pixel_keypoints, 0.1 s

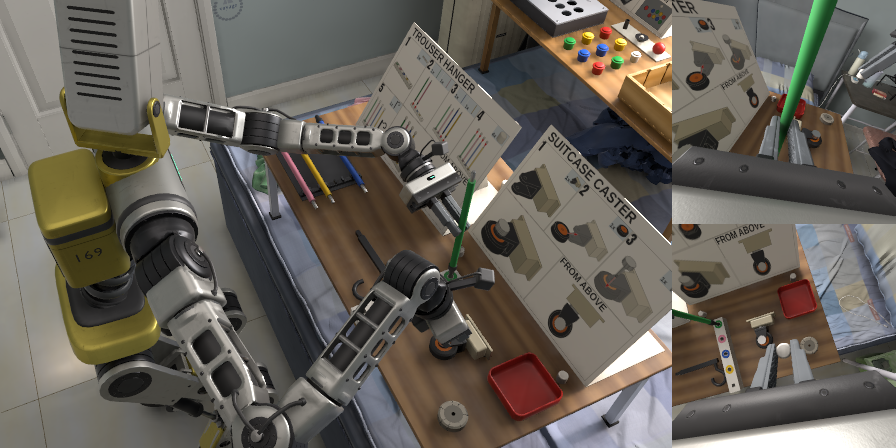R 197 168 1081, 44 45 77, 34 72 -61, 19. L 237 6 1282, 54 80 -27, -82 43 -37, 13. Base. Camera 1455, 0 -65 -76

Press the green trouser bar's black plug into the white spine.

R595612500616645495622660505 L586432501617507503625500499 B500500500
